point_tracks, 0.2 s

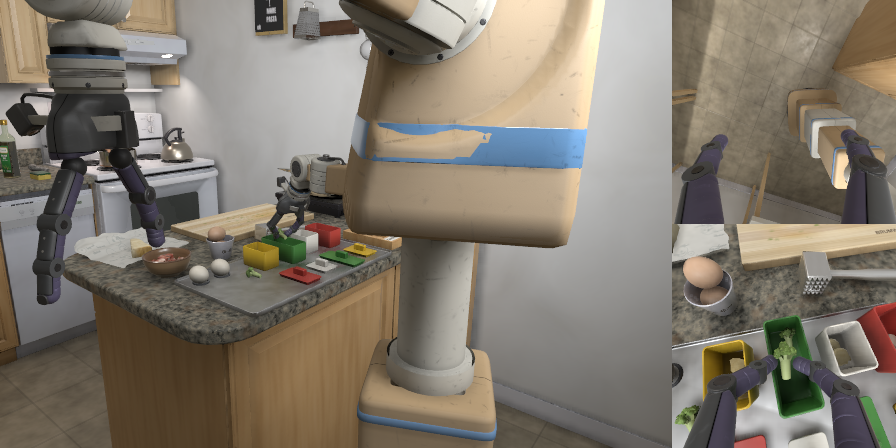R -148 26 1360, -34 69 64, 80 -14 58, 17, tips 0 -16 146, 0 18 146. L -210 30 462, -1 96 27, 23 -26 94, 126, tips 0 75 146, 0 -74 147. Base. Camera 1376, 1 -96 -27
0: (293.4, 200.8, 1.283)
1: (275.0, 233.4, 1.349)
2: (286.7, 231.3, 1.370)
3: (0.000, -0.016, 0.146)
4: (0.000, 0.018, 0.146)
10: (93.4, 124.5, 0.430)
11: (154.0, 233.8, 0.530)
12: (48.1, 284.9, 0.393)
13: (0.000, 0.075, 0.146)
14: (0.000, -0.074, 0.147)
base: (0.000, 0.000, 0.000)

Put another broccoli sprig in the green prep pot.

0: (293.8, 201.0, 1.285)
1: (277.9, 232.9, 1.356)
2: (284.8, 231.7, 1.369)
3: (0.000, -0.009, 0.144)
4: (0.000, 0.009, 0.143)
10: (93.2, 124.6, 0.430)
11: (154.0, 233.9, 0.530)
12: (48.1, 285.2, 0.393)
